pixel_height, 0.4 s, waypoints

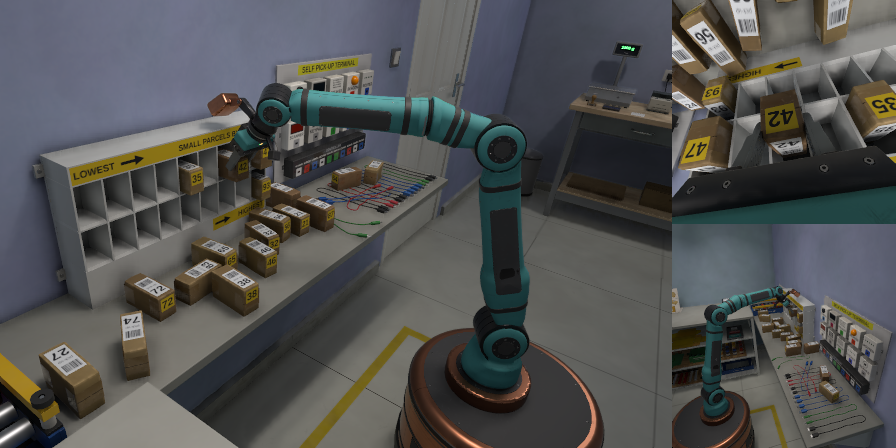R -229 463 1223, -47 82 31, -55 0 -84, 50. Base. Camera 728, 4 46 89, 100 -9 0

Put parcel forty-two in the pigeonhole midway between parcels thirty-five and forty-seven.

R231162258500500500497 B500500500
